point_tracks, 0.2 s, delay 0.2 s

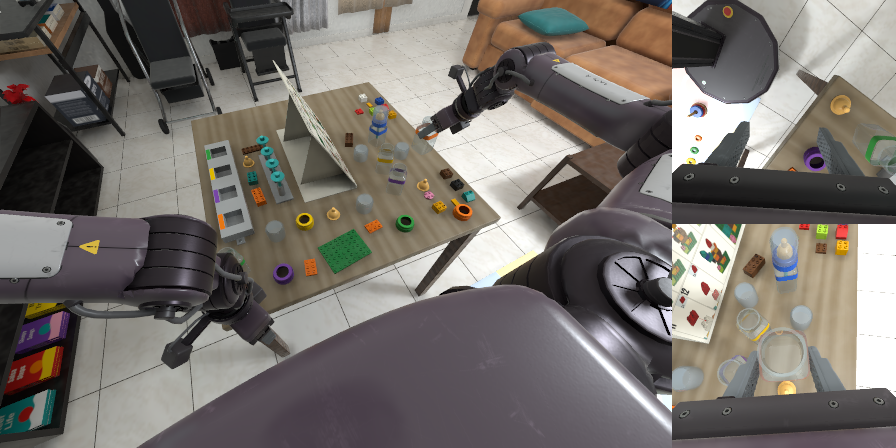R 280 -279 748, -32 8 94, 82 -47 32, 53. L -158 188 481, -1 56 83, -78 -52 35, 78. Base. Head -28 55. Camera 653, 0 -57 -82
0: (460.6, 108.8, 0.634)
1: (420.0, 133.9, 0.736)
2: (437.3, 125.2, 0.759)
10: (231.5, 302.1, 0.382)
11: (236.0, 305.1, 0.498)
12: (270.3, 338.4, 0.464)
base: (0.000, 0.000, 0.000)
head: (-0.494, 0.966)

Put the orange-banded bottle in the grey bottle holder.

0: (430.3, 121.4, 0.589)
1: (392.4, 145.3, 0.693)
2: (410.9, 136.8, 0.714)
10: (231.3, 302.1, 0.382)
11: (235.9, 305.3, 0.498)
12: (270.0, 338.6, 0.464)
